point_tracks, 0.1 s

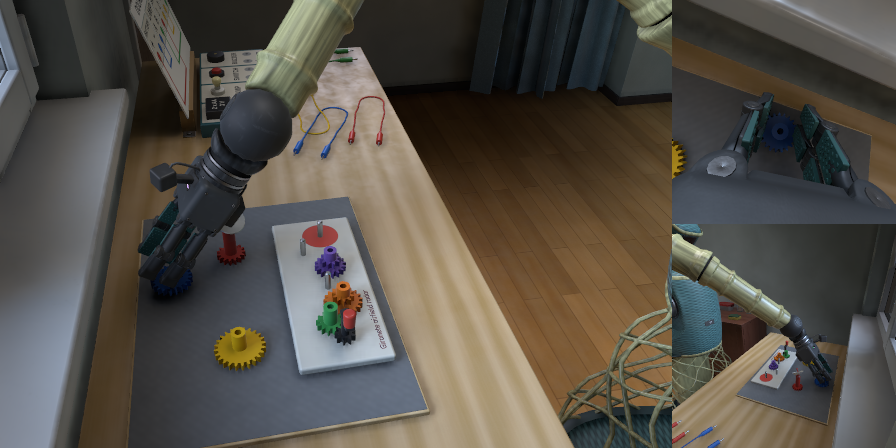R -234 47 853, -60 72 35, -26 -59 77, 38. Camera 619, 0 -80 -61
0: (207.7, 191.8, 0.811)
1: (161.7, 271.9, 0.831)
2: (159.8, 244.6, 0.876)

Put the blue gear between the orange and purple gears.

0: (206.8, 193.9, 0.812)
1: (160.7, 273.6, 0.832)
2: (159.1, 246.2, 0.877)
